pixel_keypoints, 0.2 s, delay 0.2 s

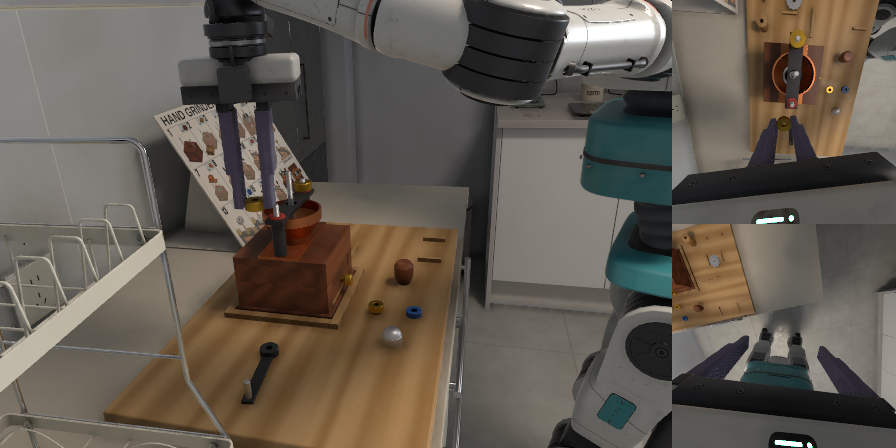R 305 -333 948, 5 92 38, 58 -34 74, 128. L -100 -33 645, 5 93 38, 100 -2 -7, 25. Base. Camera 415, -5 -92 -38

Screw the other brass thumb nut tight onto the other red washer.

R671127500 L422283505440430510424433499 B500500500
